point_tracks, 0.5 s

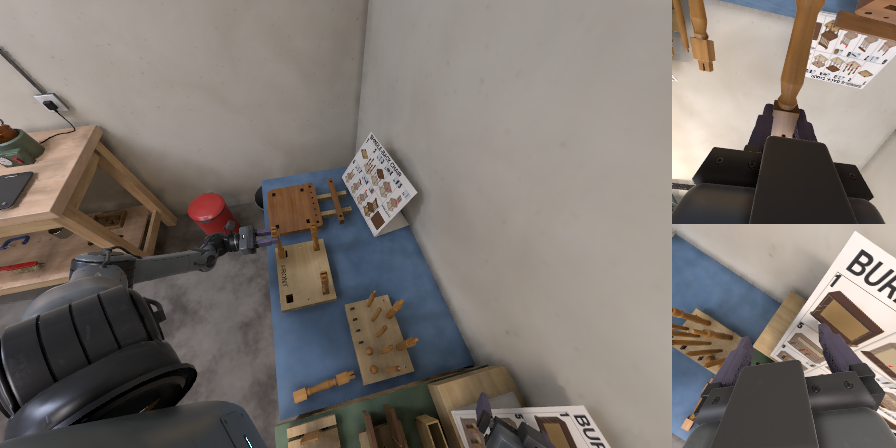R 352 395 470, 45 11 89, 81 38 -45, 94. L -227 44 870, 98 -16 15, -21 -82 53, 31. Base. Head 46 57. Camera 978, 0 -54 -84
0: (526.2, 468.7, 0.364)
1: (479.0, 399.0, 0.496)
2: (544.2, 442.2, 0.444)
10: (240.7, 240.2, 0.852)
11: (273.6, 229.0, 0.883)
12: (274.6, 240.7, 0.856)
base: (0.000, 0.000, 0.000)
head: (0.804, 0.995)

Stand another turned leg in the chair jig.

0: (526.2, 469.1, 0.364)
1: (479.0, 399.3, 0.496)
2: (544.2, 442.5, 0.444)
10: (241.5, 238.8, 0.874)
11: (273.7, 230.7, 0.894)
12: (274.1, 235.1, 0.883)
head: (0.806, 0.995)
